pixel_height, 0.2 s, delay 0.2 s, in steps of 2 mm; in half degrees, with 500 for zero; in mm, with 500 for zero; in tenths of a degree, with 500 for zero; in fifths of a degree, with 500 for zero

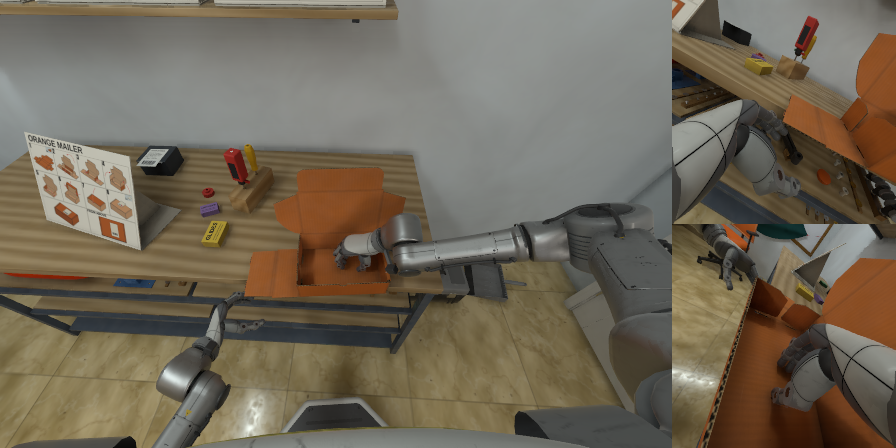R 46 685 410, -5 100 2, -95 -5 31, 33, tips 15 26 134, 25 76 135, 6 76 135, -12 76 131. L -235 736 300, 74 50 46, 53 1 -85, 71, tips 11 -7 134, 25 -95 136, 7 -94 136, -11 -95 131. Base. Head -3 50. Camera 1505, 0 76 64, 100 0 0

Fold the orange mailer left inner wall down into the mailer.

R350268403500500502503t499497501m500500500 L254306391500498502500t500500501i500500500m500501500r500500500 B500500500 E499500
